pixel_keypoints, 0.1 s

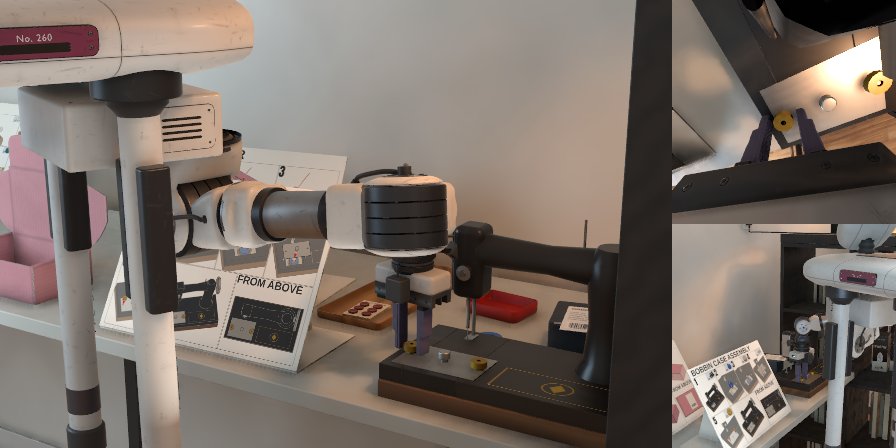R 116 181 1576, 1 97 26, 72 17 -67, 32. Base. Camera 1505, 0 -97 -26

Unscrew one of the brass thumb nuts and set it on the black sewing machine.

R575564500568667504581685496 B500500500
